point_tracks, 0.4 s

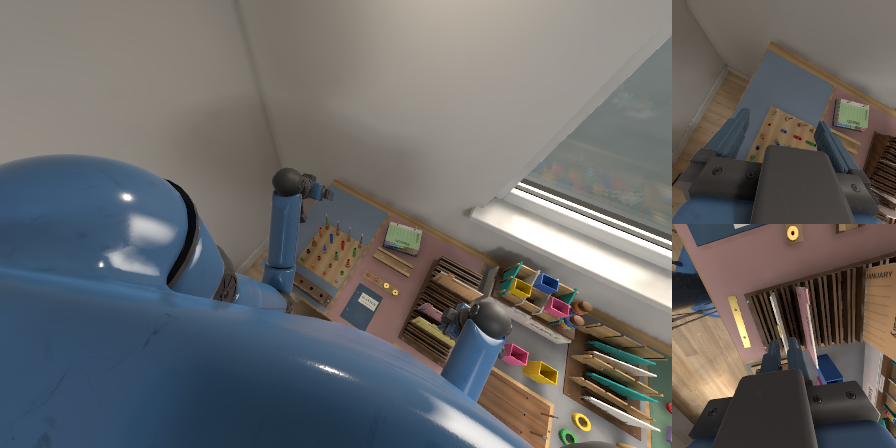R 339 317 696, -2 47 88, 60 -70 38, 14. L -65 -106 779, 24 -1 97, 95 22 -24, 94. Base. Camera 1695, 0 -52 -86
0: (464.5, 322.0, 0.590)
1: (441.8, 329.8, 0.689)
2: (446.3, 320.3, 0.702)
10: (303.2, 187.7, 0.663)
11: (331.8, 195.7, 0.766)
12: (301.4, 189.5, 0.792)
base: (0.000, 0.000, 0.000)

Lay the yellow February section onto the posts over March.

0: (463.6, 322.5, 0.598)
1: (442.7, 332.6, 0.694)
2: (446.5, 322.7, 0.709)
10: (303.1, 187.7, 0.663)
11: (331.8, 195.7, 0.766)
12: (301.4, 189.5, 0.792)
